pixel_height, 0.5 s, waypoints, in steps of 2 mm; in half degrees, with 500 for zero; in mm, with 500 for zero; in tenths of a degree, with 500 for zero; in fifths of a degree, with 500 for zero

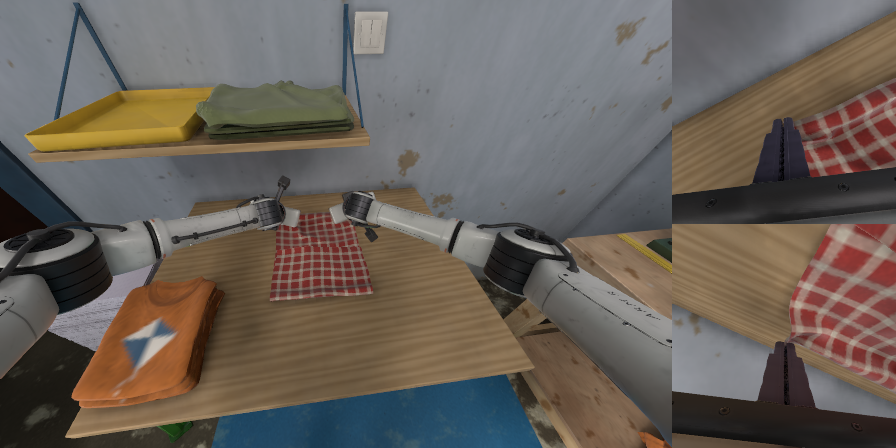R 37 483 600, -7 63 78, -93 24 -28, 2. L -178 485 576, -9 63 77, 97 24 -8, 2. Base. Head -6 43. Camera 1379, 0 68 73, 100 0 0

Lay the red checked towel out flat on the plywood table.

R350208469516462450501 L279213468505538552499 B500500500
